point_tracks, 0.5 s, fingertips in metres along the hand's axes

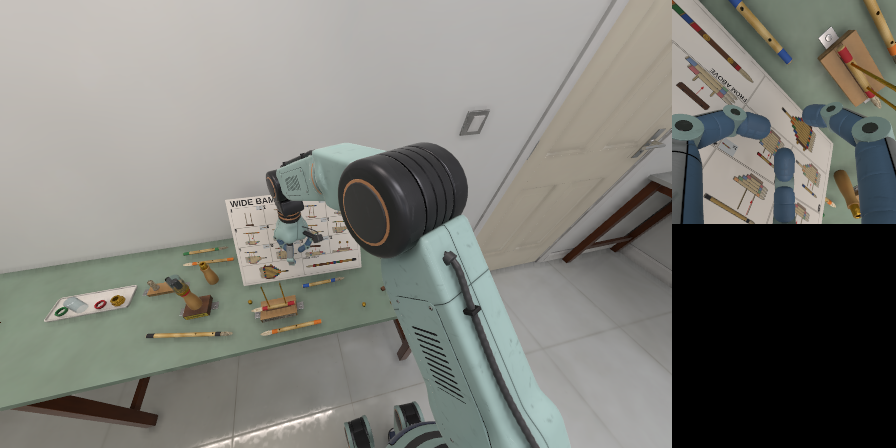R -129 92 693, -5 75 66, -86 30 -40, 30, tips 0 -21 132, 23 13 147, -18 11 132. Base. Camera 698, 0 -72 -70
0: (289.9, 223.9, 0.613)
1: (300.6, 250.0, 0.703)
2: (285.6, 255.7, 0.683)
3 thumb: (0.000, -0.021, 0.132)
4 index: (0.023, 0.013, 0.147)
5 middle: (-0.018, 0.011, 0.132)
base: (0.000, 0.000, 0.000)

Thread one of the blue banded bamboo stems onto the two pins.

0: (325.1, 205.9, 0.592)
1: (329.1, 225.6, 0.702)
2: (313.4, 227.0, 0.692)
3 thumb: (0.000, -0.021, 0.133)
4 index: (0.023, 0.014, 0.146)
